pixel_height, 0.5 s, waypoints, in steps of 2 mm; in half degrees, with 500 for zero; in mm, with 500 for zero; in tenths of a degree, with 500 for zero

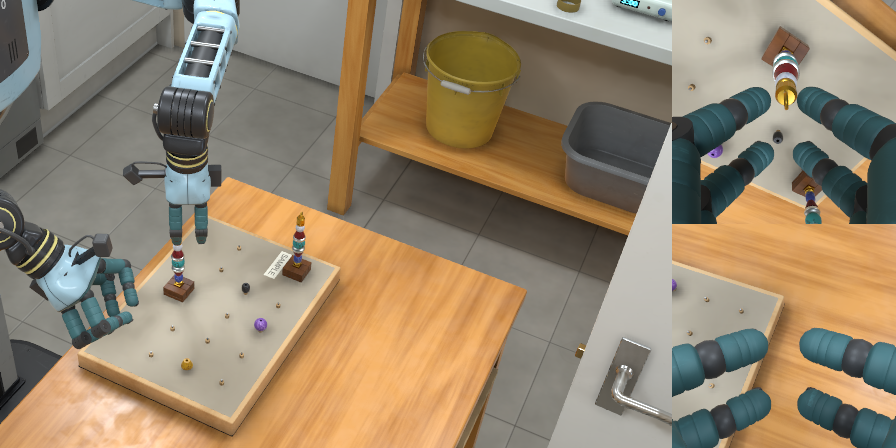R -191 984 879, 71 70 -7, -9 0 -100, 14, tips 19 -15 109, 19 15 109, -19 15 109, -19 -15 109. L -140 1038 1120, 0 100 0, -12 0 99, 14, tips 19 15 131, 19 -15 131, -19 -14 131, -19 14 131. Base. Camera 2086, 6 67 74, 100 -8 0

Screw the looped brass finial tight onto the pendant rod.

R128321551501500501500t500500500i500500500m500500500r500501500 L180222524500372501499t500500500i500500500m500500500r500500500 B500500500
